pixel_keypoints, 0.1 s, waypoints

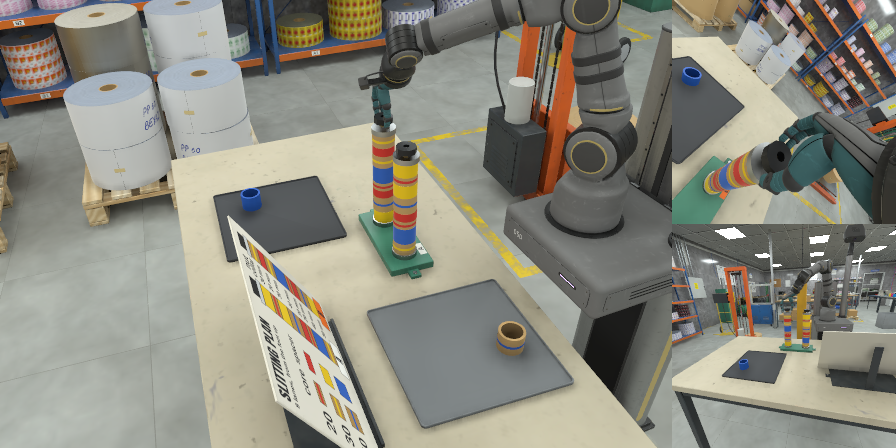R 101 -230 1276, 6 81 58, -20 -56 80, 49, tips 13 9 105, 18 70 105, 3 70 105. Base. Camera 1646, -5 -81 -59

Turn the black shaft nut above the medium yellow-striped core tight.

R546259500559347503534332496t500500500i500500500m500500500 B500501500
